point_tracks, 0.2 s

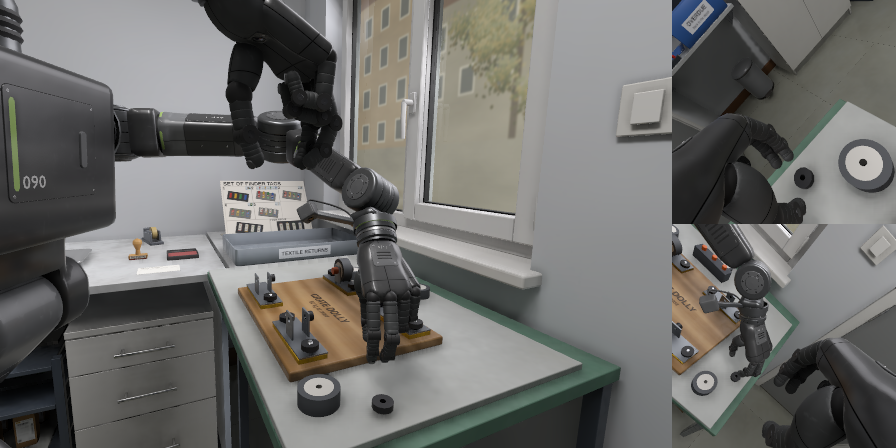R -51 -66 337, -2 99 15, 81 -8 58, 37, tips 15 21 124, 24 72 125, 6 73 125, -10 40 66, -22 39 59. L 51 163 491, -3 99 16, -16 -16 97, 39, tips 15 -20 124, 23 -74 125, 6 -74 125, -10 -40 66, -21 -39 59. Base. Camera 335, 2 -99 -15
0: (279.7, 16.0, 0.318)
1: (252.3, 151.6, 0.320)
2: (306.5, 153.9, 0.353)
3: (0.015, 0.021, 0.124)
4: (0.024, 0.072, 0.125)
5: (0.006, 0.073, 0.125)
6: (-0.010, 0.040, 0.066)
7: (-0.022, 0.039, 0.059)
10: (375.9, 256.8, 0.472)
11: (366.5, 331.6, 0.520)
12: (377.7, 352.6, 0.462)
13: (0.015, -0.020, 0.124)
14: (0.023, -0.074, 0.125)
15: (0.006, -0.074, 0.125)
16: (-0.010, -0.040, 0.066)
17: (-0.021, -0.039, 0.059)
base: (0.000, 0.000, 0.000)

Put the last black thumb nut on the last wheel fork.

0: (279.5, 16.7, 0.318)
1: (252.0, 152.3, 0.320)
2: (306.2, 154.5, 0.353)
3: (0.014, 0.021, 0.124)
4: (0.024, 0.072, 0.126)
5: (0.006, 0.072, 0.125)
7: (-0.021, 0.039, 0.059)
10: (388.6, 269.1, 0.452)
11: (375.1, 346.4, 0.498)
12: (394.6, 369.3, 0.442)
14: (0.023, -0.073, 0.125)
16: (-0.010, -0.040, 0.065)
17: (-0.022, -0.039, 0.059)
